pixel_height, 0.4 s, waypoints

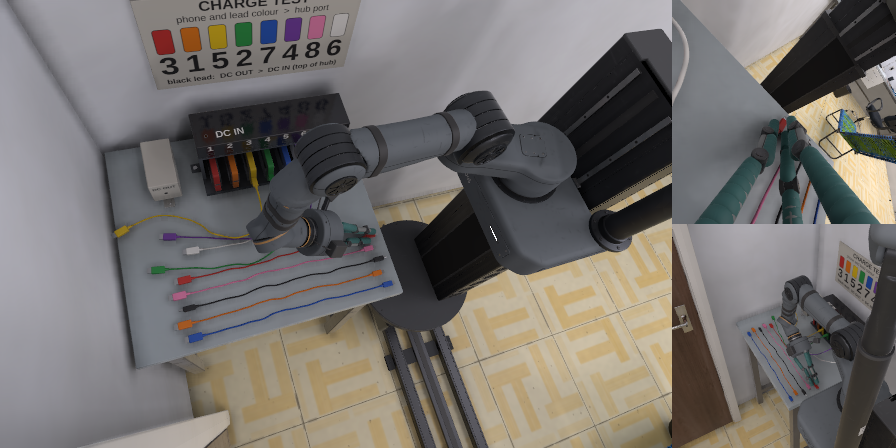R 238 940 377, 78 57 25, 54 -82 18, 15. Base. Camera 960, 16 91 39, 99 -17 0

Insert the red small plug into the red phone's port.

R366227065500484501485 B500500500
